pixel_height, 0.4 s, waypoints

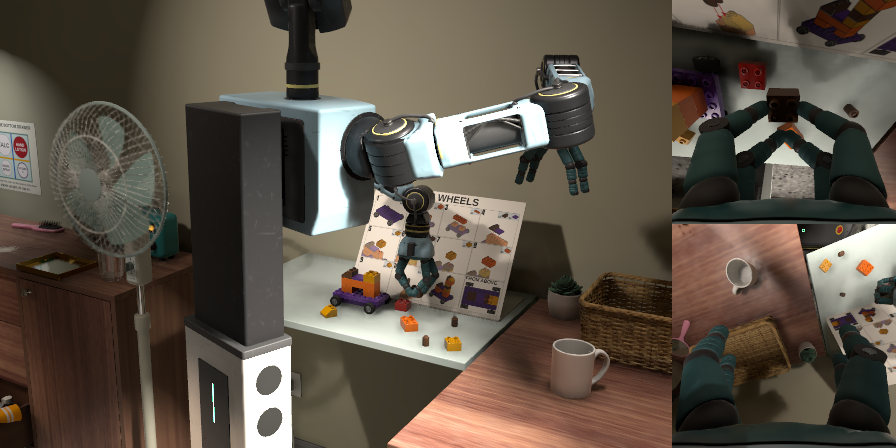R 437 334 1566, 0 100 0, -64 0 77, 112, tips 19 -66 131, 19 66 131, -19 66 131, -19 -66 131. L 190 651 1806, -3 100 -9, 91 -1 -41, 25, tips 19 19 130, 19 -21 131, -19 -3 130, -19 6 130. Base. Camera 721, 0 26 97, 100 0 0

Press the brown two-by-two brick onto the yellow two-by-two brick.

R550181388500500500500 L376256140499514501485t500476489i500540477m500534471r500466474 B500500500
